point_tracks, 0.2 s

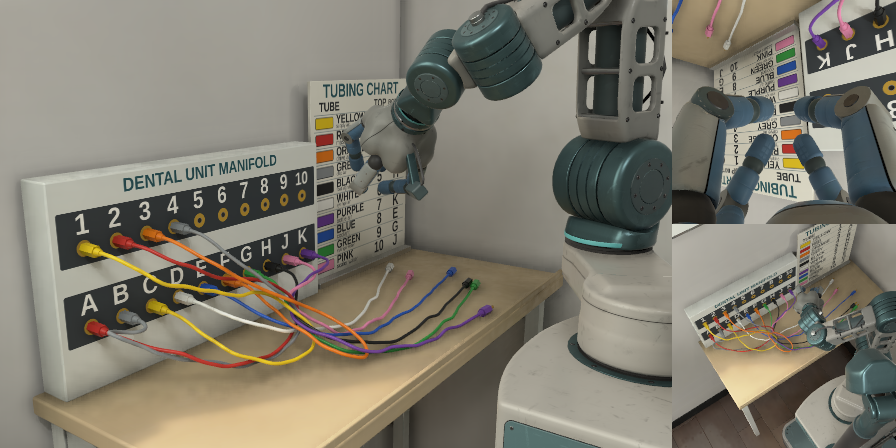R 55 -76 1014, -27 41 87, -76 -64 6, 33, tips 0 -25 158, 26 0 157, 0 26 157, -26 0 157. Camera 1212, -1 -97 -23
0: (399.8, 131.5, 0.909)
1: (384.9, 184.1, 1.012)
2: (358.3, 162.1, 1.015)
3: (0.000, -0.025, 0.158)
4: (0.026, 0.000, 0.157)
5: (0.000, 0.026, 0.157)
6: (-0.026, 0.000, 0.157)

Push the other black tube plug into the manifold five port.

0: (421.2, 138.3, 0.954)
1: (414.9, 190.1, 1.056)
2: (390.4, 168.7, 1.067)
4: (0.025, 0.000, 0.158)
5: (0.000, 0.026, 0.158)
6: (-0.026, 0.000, 0.158)
